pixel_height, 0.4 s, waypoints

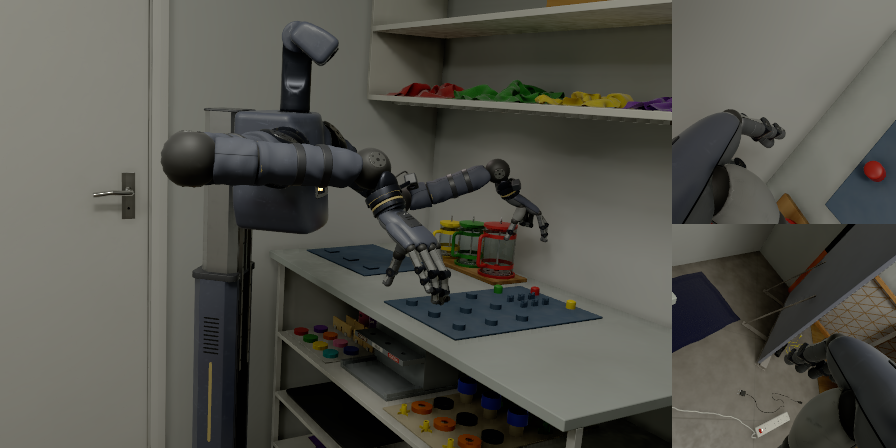R 154 325 1170, 0 100 0, 74 0 -67, 96, tips 15 -12 123, 21 106 124, 4 106 125, -13 107 122, -28 104 102. L 592 400 2066, 0 100 0, -99 0 -17, 96, tips 15 12 123, 24 -106 124, 6 -106 125, -10 -40 66, -22 -39 60. Base. Camera 565, 1 19 98, 100 -5 0

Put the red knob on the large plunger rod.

R414287240 L536274065499524499500t500500500i500500500m500500500r500500500l500500500 B500500500
